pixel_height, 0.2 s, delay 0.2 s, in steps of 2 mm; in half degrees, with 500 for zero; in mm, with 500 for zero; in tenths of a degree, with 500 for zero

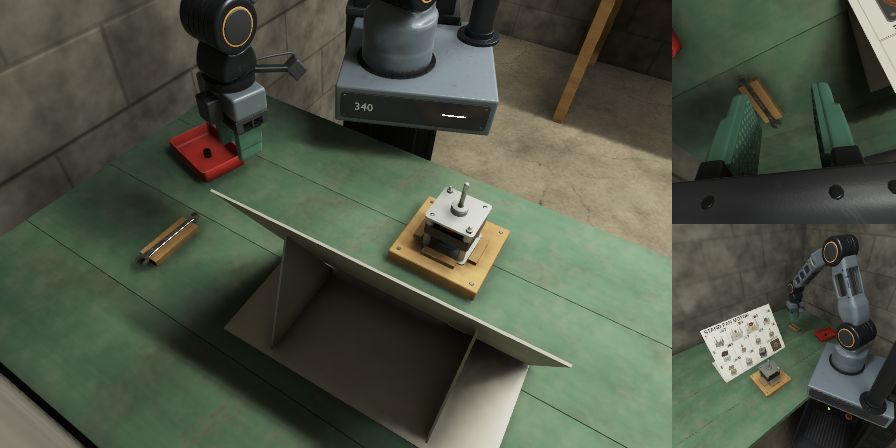R -140 462 585, 1 100 -1, 65 -1 -76, 40. Base. Camera 1465, 1 74 67, 100 -1 0

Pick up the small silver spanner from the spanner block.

R187150481500468501500 B500500500
